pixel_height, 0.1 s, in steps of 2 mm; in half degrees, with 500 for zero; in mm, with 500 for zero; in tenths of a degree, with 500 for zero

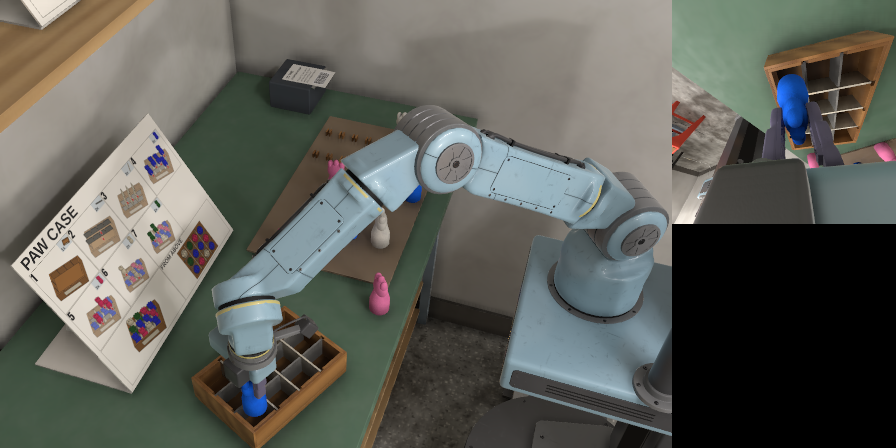R -114 941 646, 0 100 1, -73 -1 69, 23. Base. Camera 1866, 0 68 73, 100 -1 0

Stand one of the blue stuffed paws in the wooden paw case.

R257398448500500500495 B500500500
